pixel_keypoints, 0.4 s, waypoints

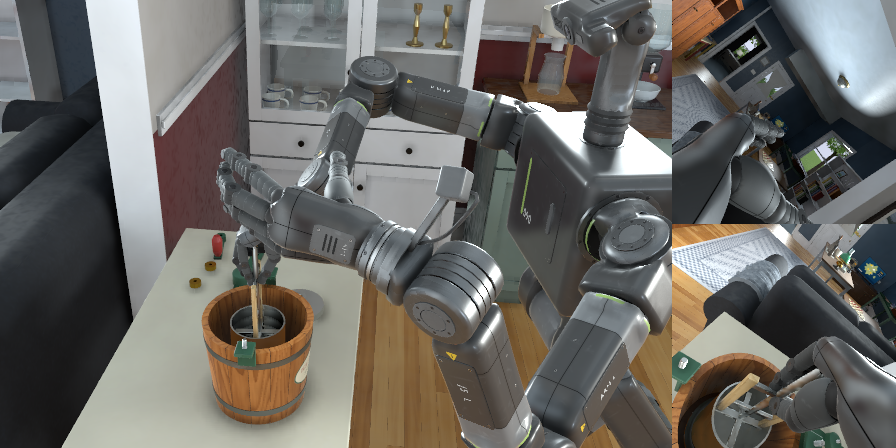R -145 95 1187, -11 86 49, -99 -14 2, 2, tips 16 37 124, 25 53 126, 8 55 125, -10 43 56, -22 41 51. L -52 -65 678, -33 -61 72, 93 -5 37, 96, tips 15 12 123, 21 -106 124, 4 -106 125, -13 -107 122, -28 -104 102. Base. Camera 964, 4 -87 -50

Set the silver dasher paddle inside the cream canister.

R426543535426624532417623531t504525489i496487495m498489494r500500500l500500500 L485513500500404500394407500 B500500500
